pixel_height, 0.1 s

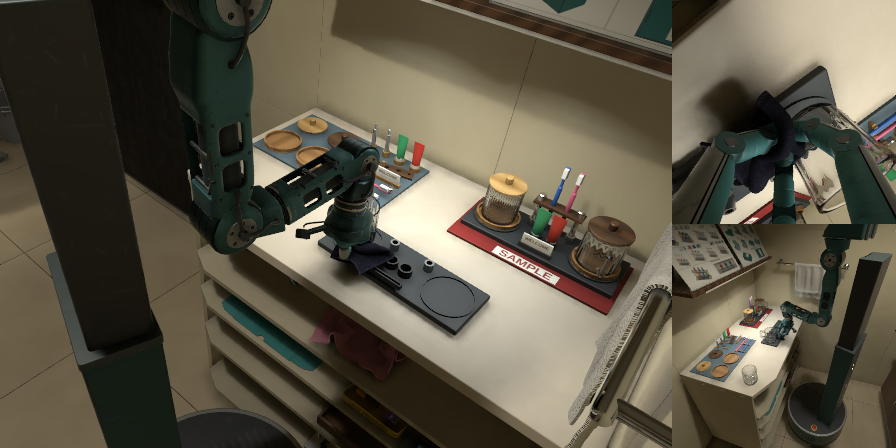R 89 768 876, 10 89 45, 19 -46 87, 4, tips 0 -7 153, 10 6 152, -10 6 152. Base. Camera 821, 5 63 77, 100 -8 0

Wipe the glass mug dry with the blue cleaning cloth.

R342240053503528498533t500533476i466480469m535480468 B500500500
